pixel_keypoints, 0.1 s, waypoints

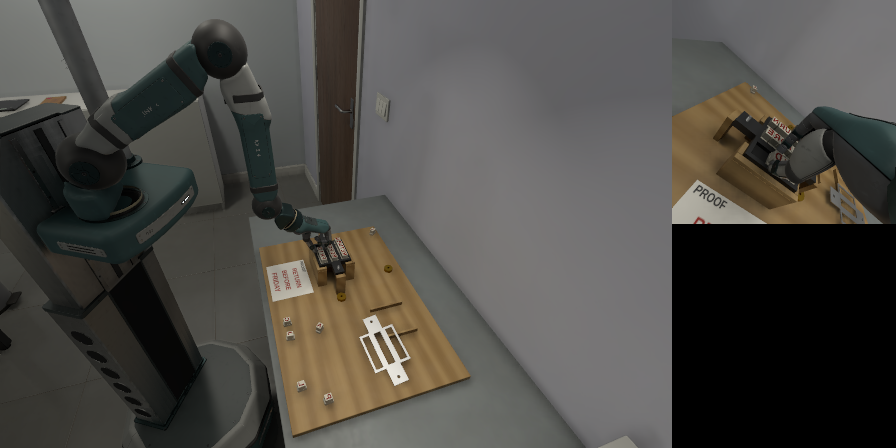R -49 72 986, 11 76 64, 96 -25 13, 5, tips 15 32 124, 15 61 126, 6 44 71. Base. Camera 773, 1 -79 -61

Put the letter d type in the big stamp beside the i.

R477487500478535499488531500t500499500i500503500m500500500 B500500501
